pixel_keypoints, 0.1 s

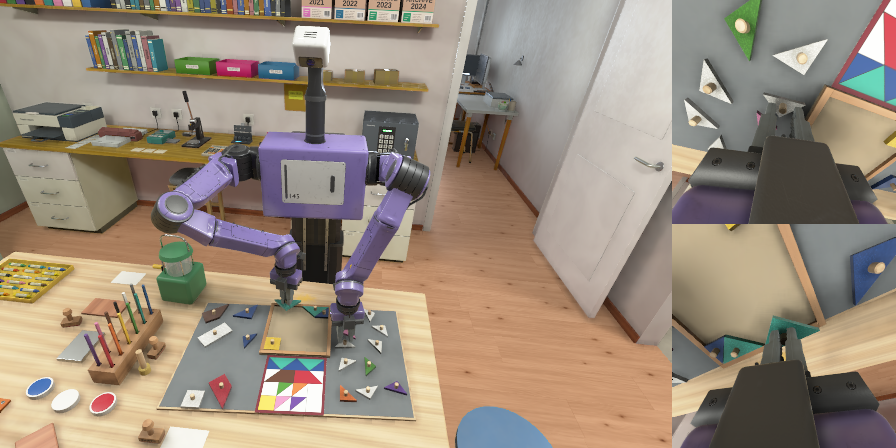R -166 257 1210, -4 86 51, -95 -19 26, 10. L 28 349 1100, -4 86 50, -99 4 -15, 23. Base. Camera 907, 4 -86 -51

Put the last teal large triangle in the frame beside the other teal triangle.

R449571501454613502448611500 L510624502
